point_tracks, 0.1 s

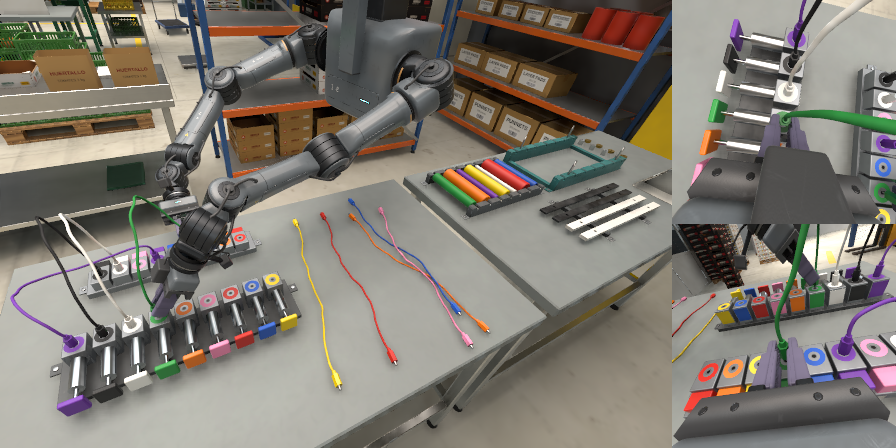R -387 42 832, 41 83 -39, -89 25 -39, 14. L -365 171 659, -56 77 31, -46 -60 66, 14. Base. Camera 678, 7 -76 -65
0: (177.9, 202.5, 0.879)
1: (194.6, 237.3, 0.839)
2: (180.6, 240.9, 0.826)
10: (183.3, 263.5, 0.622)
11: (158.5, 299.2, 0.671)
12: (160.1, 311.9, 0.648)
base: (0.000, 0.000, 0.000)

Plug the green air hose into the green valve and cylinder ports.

0: (180.0, 203.9, 0.886)
1: (193.5, 239.6, 0.843)
2: (185.4, 241.7, 0.836)
10: (185.3, 266.0, 0.630)
11: (162.0, 303.5, 0.676)
12: (163.0, 310.9, 0.662)
